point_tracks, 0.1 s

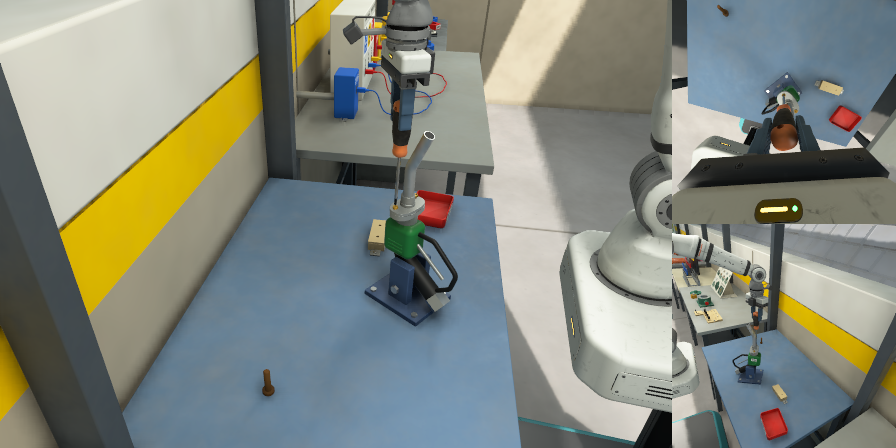R 111 -181 896, 0 83 55, -21 -54 82, 33. Base. Camera 744, 0 -84 -55
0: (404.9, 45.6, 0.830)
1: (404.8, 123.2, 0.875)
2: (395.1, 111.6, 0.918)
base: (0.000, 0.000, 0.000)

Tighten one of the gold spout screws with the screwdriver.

0: (405.2, 45.9, 0.830)
1: (409.6, 121.2, 0.882)
2: (390.6, 114.1, 0.909)
